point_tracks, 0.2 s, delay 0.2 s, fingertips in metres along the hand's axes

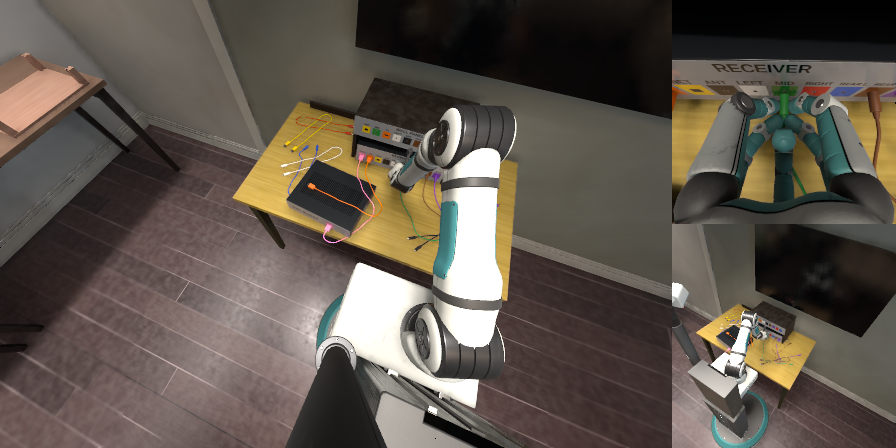R 294 -233 1017, 23 -33 92, 37 90 22, 18, tips 0 -22 147, 21 -7 146, 6 5 143, 12 -17 93, -7 -4 143. Base. Camera 1637, 0 -42 -91
0: (400.6, 175.2, 0.907)
1: (398.4, 167.8, 1.013)
2: (401.0, 175.7, 1.021)
3 thumb: (0.000, -0.022, 0.147)
4 index: (0.021, -0.007, 0.146)
5 middle: (0.006, 0.005, 0.143)
6 ring: (0.012, -0.017, 0.093)
7 little: (-0.007, -0.004, 0.143)
base: (0.000, 0.000, 0.000)

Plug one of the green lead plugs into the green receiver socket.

0: (401.0, 174.9, 0.908)
1: (398.9, 167.6, 1.014)
2: (401.4, 175.3, 1.022)
5 middle: (-0.004, -0.005, 0.132)
6 ring: (0.012, -0.017, 0.094)
7 little: (0.005, 0.003, 0.133)
